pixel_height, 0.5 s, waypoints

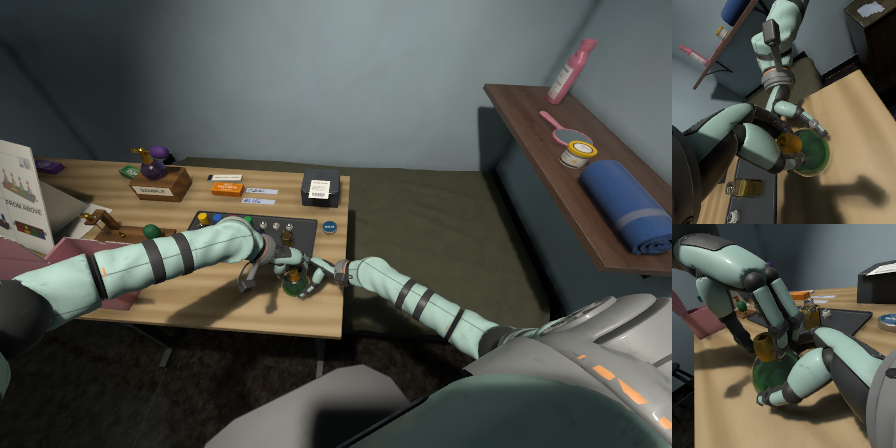R -89 624 320, -78 48 -39, -44 2 90, 62, tips 13 2 105, 18 75 105, 3 76 106. L -94 584 318, -2 100 -1, -92 -2 -38, 27, tips 16 -19 105, 20 -60 106, 4 -59 106. Base. Head -24 48. Camera 652, 2 77 64, 100 -2 0

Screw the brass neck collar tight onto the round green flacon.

R296281026500500500485t501529497i499481499m500491500 L293274069501394499500t498500500i500500500m500499500 B500500500 E501500
